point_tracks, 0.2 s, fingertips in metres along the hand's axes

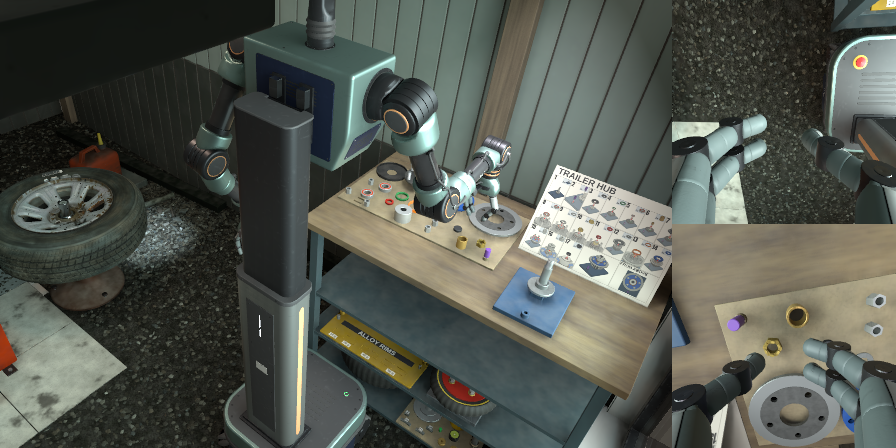R 453 -34 1762, -6 79 61, -73 -46 51, 32, tips 0 -25 145, 12 24 146, -12 24 146. L -314 104 1960, -16 74 66, 72 54 -43, 30, tips 0 24 145, 12 -23 147, -12 -23 147. Base. Camera 2028, 6 -78 -62
0: (485.5, 181.0, 1.688)
1: (483.9, 216.0, 1.749)
2: (469.9, 208.8, 1.775)
3 thumb: (0.000, -0.025, 0.145)
4 index: (0.012, 0.024, 0.146)
5 middle: (-0.012, 0.024, 0.146)
10: (248.6, 227.5, 1.882)
11: (251.1, 256.1, 1.950)
12: (242.0, 248.3, 1.971)
13 thumb: (0.000, 0.024, 0.145)
14 index: (0.012, -0.023, 0.147)
15 middle: (-0.012, -0.023, 0.147)
base: (0.000, 0.000, 0.000)

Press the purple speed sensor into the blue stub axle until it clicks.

0: (491.9, 195.8, 1.687)
1: (490.0, 230.3, 1.748)
2: (476.2, 222.5, 1.776)
10: (248.5, 227.5, 1.881)
11: (251.1, 256.2, 1.950)
12: (241.9, 248.3, 1.971)
13 thumb: (0.000, 0.024, 0.146)
